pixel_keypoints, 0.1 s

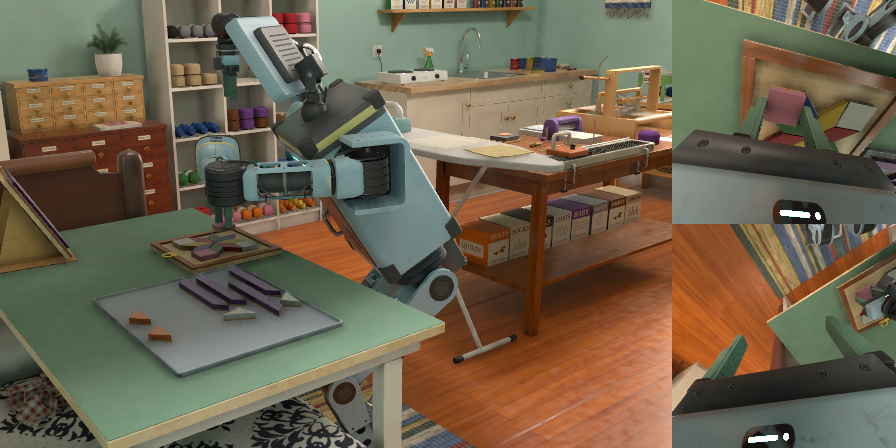R -324 -396 2277, 1 96 28, 29 27 -92, 110. L -313 -7 2071, 1 96 28, 59 22 -77, 47. Base. Camera 1455, -1 -96 -28

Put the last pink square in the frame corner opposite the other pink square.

R392247500 L385433500392500502383492499
